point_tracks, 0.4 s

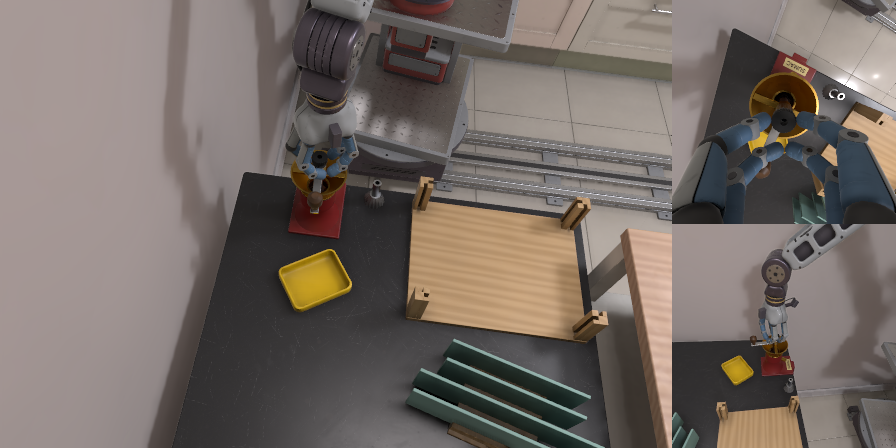R -22 -101 932, -5 53 85, 94 -26 22, 27, tips 19 -22 147, 18 22 147, -18 9 143, -18 -8 143. Base. Camera 929, 6 -52 -85
0: (324.7, 113.4, 0.830)
1: (308.5, 166.1, 0.927)
2: (335.2, 159.6, 0.937)
3: (0.019, -0.022, 0.147)
4: (0.018, 0.022, 0.147)
5: (-0.018, 0.009, 0.143)
6: (-0.018, -0.008, 0.143)
base: (0.000, 0.000, 0.000)

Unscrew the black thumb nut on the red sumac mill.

0: (313.6, 111.9, 0.830)
1: (299.4, 153.3, 0.940)
2: (325.2, 169.4, 0.925)
3: (0.019, -0.025, 0.146)
4: (0.018, 0.026, 0.146)
5: (-0.018, 0.024, 0.146)
6: (-0.018, -0.024, 0.146)
